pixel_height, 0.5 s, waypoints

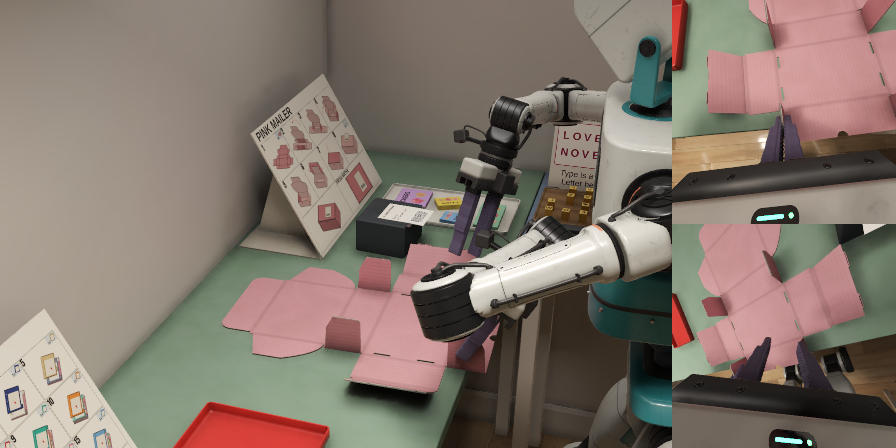R 234 848 1611, -29 93 -24, 70 38 61, 48. L 211 929 1392, -45 88 14, 29 0 96, 3. Base. Camera 969, 0 44 90, 100 1 0

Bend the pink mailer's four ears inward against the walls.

R461246124500520501507 L460347044494500482497 B500500500
